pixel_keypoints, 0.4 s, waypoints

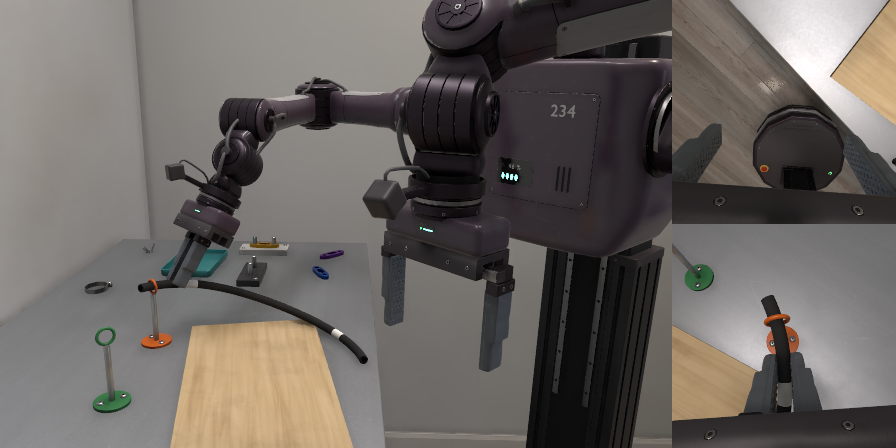R -248 84 892, -42 89 -14, -66 -20 73, 11. L 99 104 546, -1 97 25, -63 -20 75, 110. Camera 407, 1 -97 -25

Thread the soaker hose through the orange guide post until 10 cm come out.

R368485507336586490326580483 L608479499553628500657697500
